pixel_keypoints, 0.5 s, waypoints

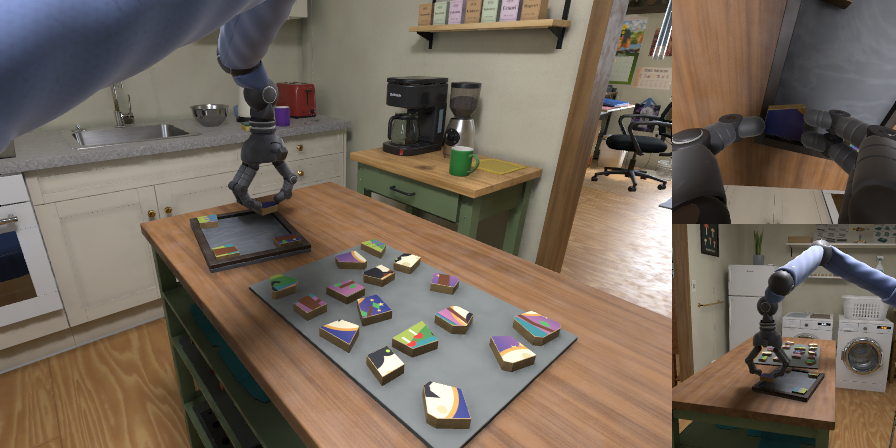R -173 -48 1012, -2 92 38, -77 23 -59, 44, tips 0 -34 159, 15 32 160, -15 33 160. Base. Camera 403, 0 -92 -39

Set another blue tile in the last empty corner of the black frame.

R422397514433464509415469518t500503499i500497499m500497499 B500500500
